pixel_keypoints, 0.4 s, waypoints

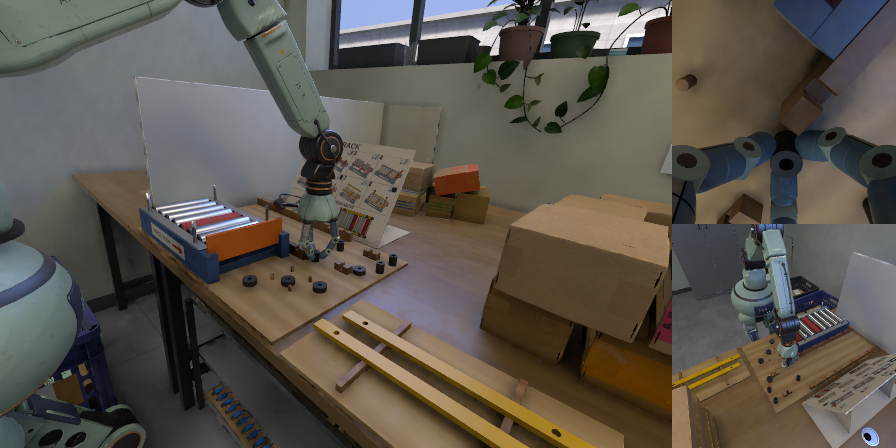R -50 69 754, -7 94 33, 55 -24 80, 15, tips 0 -15 147, 14 8 147, -14 8 147. Base. Camera 1108, 6 -94 -34

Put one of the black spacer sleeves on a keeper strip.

R482447483476522492482518476t500507497i491495495m509495495 B500500500
